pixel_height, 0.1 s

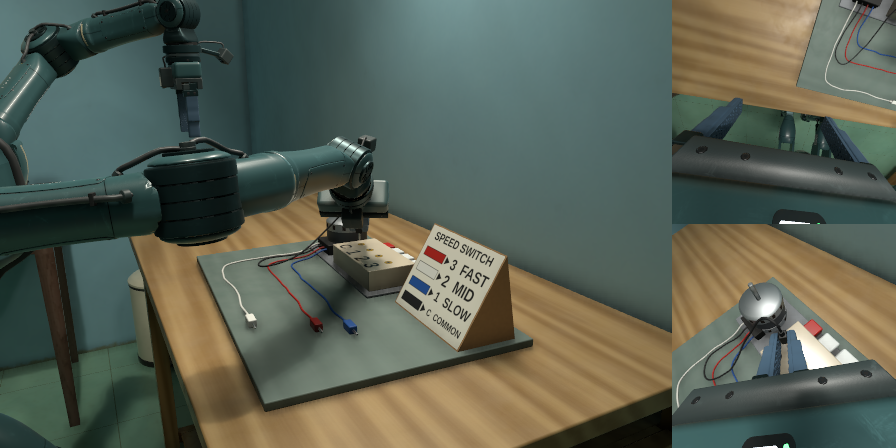R 33 261 934, 10 65 75, 99 1 -14, 11. L -284 98 1065, 0 100 0, 38 0 -93, 110. Base. Camera 354, -1 27 96, 100 3 0

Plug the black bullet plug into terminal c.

R361226087500500500489 L189127256 B500500500
